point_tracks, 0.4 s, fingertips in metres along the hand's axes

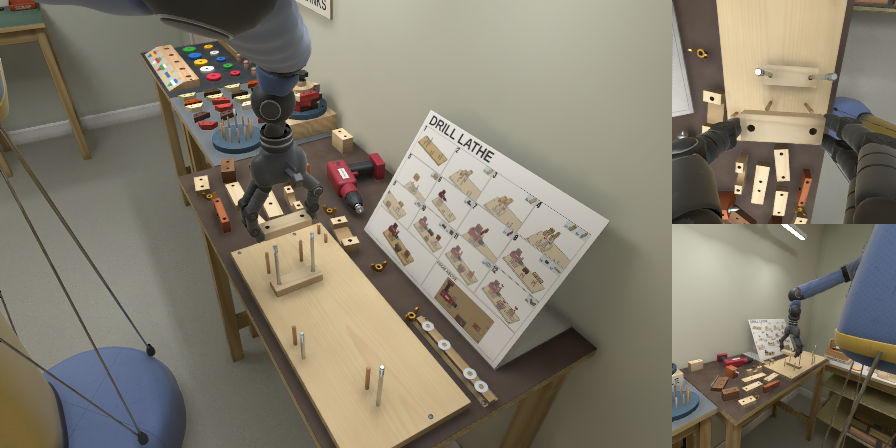R -109 -7 982, 0 78 63, -88 30 -37, 100, tips 0 -64 177, 15 59 178, -15 59 178. Base. Camera 749, 0 -78 -63
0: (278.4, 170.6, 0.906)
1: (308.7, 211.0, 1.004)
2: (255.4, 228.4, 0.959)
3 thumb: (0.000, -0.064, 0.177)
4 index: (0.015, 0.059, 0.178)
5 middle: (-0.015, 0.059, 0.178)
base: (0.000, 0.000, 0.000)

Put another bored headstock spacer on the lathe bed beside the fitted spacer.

0: (277.4, 185.1, 0.914)
1: (304.4, 225.0, 1.009)
2: (258.1, 240.6, 0.969)
3 thumb: (0.000, -0.045, 0.177)
4 index: (0.015, 0.044, 0.178)
5 middle: (-0.015, 0.044, 0.178)
base: (0.000, 0.000, -0.001)
